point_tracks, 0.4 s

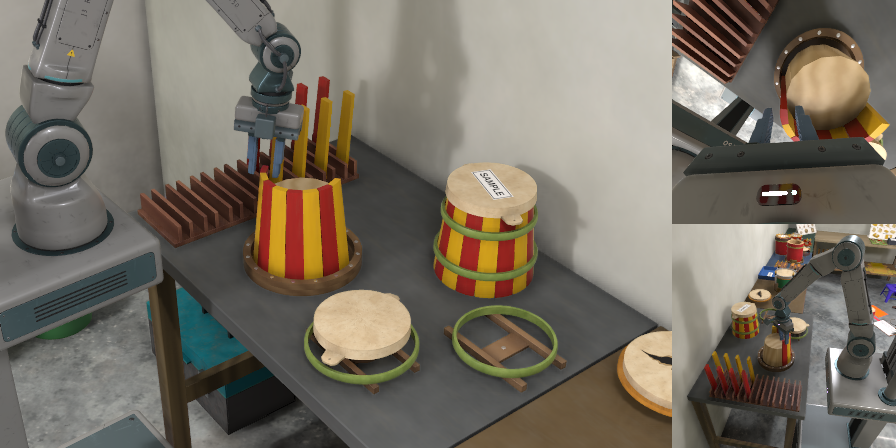R -126 -99 1771, -12 85 51, 98 17 -5, 32. Camera 1071, 1 -84 -54
0: (269.2, 104.2, 1.710)
1: (249.0, 164.2, 1.772)
2: (278.0, 169.0, 1.770)

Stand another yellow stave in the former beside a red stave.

0: (274.7, 65.5, 1.742)
1: (255.2, 128.0, 1.797)
2: (284.1, 129.6, 1.804)
